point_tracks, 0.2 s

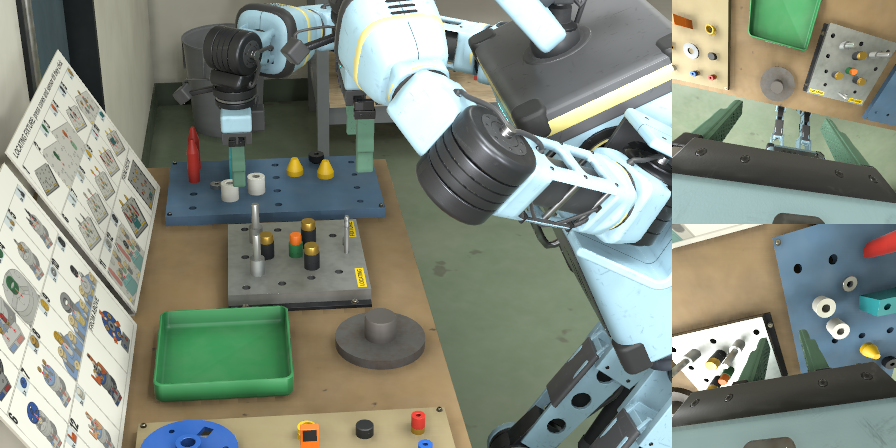R -158 -84 1827, 0 88 47, -9 -46 88, 42. L 30 -104 1436, 0 89 46, -9 -46 88, 110. Base. Camera 855, 0 -89 -46
0: (234.5, 102.6, 1.771)
1: (238.2, 179.5, 1.800)
2: (237.7, 163.4, 1.855)
10: (359.0, 52.5, 1.380)
11: (353.2, 122.5, 1.493)
12: (363.9, 163.0, 1.379)
base: (0.000, 0.000, 0.000)

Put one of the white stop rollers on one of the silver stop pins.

0: (229.1, 100.0, 1.814)
1: (231.8, 175.2, 1.843)
2: (231.6, 159.5, 1.898)
10: (359.1, 52.2, 1.380)
11: (353.3, 122.3, 1.493)
12: (364.0, 162.8, 1.378)
